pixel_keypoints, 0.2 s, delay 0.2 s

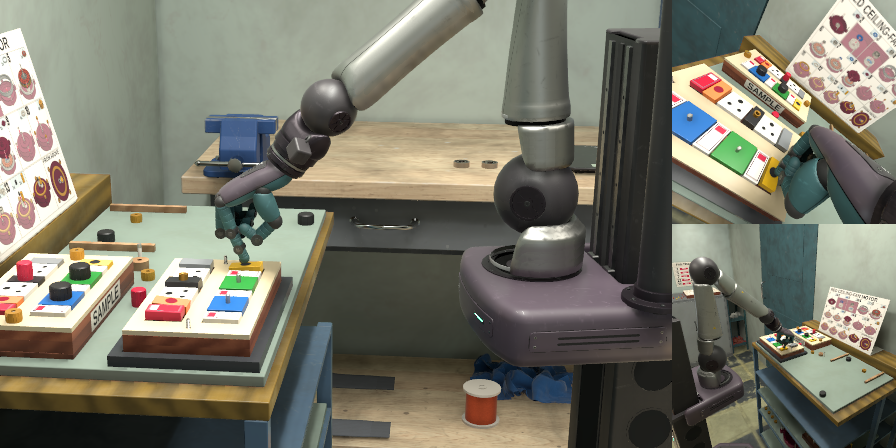R -128 42 1480, -2 96 28, -100 -5 8, 0, tips 21 45 80, 18 45 123, 6 44 74, -10 40 67, -22 39 60. Base. Camera 547, 0 -96 -29

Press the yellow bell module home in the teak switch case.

R409436504418561504404561504t500500500i500503501m500500501r500500500l500500500 B500500500
